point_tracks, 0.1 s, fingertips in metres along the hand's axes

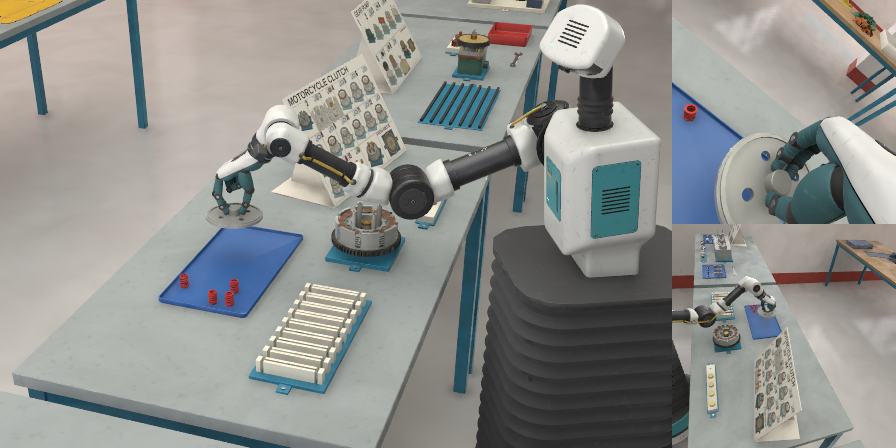R -224 -35 2048, -1 91 41, -98 -9 17, 18, tips 15 30 124, 24 63 125, 6 63 125, -10 43 56, -22 42 51. Base. Camera 1054, 1 -88 -47
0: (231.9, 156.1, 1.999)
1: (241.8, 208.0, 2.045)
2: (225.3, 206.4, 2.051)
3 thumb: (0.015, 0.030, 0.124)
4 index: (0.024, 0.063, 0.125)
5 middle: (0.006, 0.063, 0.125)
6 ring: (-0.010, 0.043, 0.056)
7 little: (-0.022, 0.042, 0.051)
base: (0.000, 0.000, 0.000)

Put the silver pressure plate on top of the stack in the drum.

0: (236.5, 134.9, 2.031)
1: (243.0, 187.1, 2.072)
2: (232.6, 186.9, 2.073)
3 thumb: (0.017, 0.051, 0.117)
4 index: (0.022, 0.052, 0.121)
5 middle: (0.006, 0.054, 0.122)
6 ring: (-0.010, 0.044, 0.055)
7 little: (-0.021, 0.041, 0.051)
